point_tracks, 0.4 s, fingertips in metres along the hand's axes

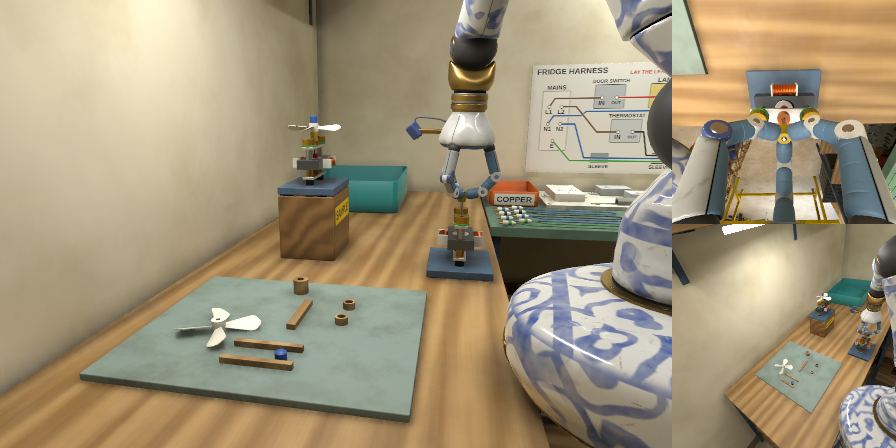R 222 -45 856, -1 97 25, 70 -17 70, 8, tips 0 -12 132, 11 6 132, -10 6 132. Base. Camera 290, -1 -97 -24
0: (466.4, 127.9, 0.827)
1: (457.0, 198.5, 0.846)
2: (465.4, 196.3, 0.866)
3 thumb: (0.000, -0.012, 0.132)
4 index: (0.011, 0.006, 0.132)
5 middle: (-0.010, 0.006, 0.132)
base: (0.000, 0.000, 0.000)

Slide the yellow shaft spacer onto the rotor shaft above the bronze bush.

0: (465.5, 141.6, 0.832)
1: (457.5, 211.1, 0.855)
2: (463.3, 209.4, 0.869)
3 thumb: (0.000, -0.006, 0.128)
4 index: (0.001, 0.001, 0.126)
5 middle: (-0.001, 0.002, 0.126)
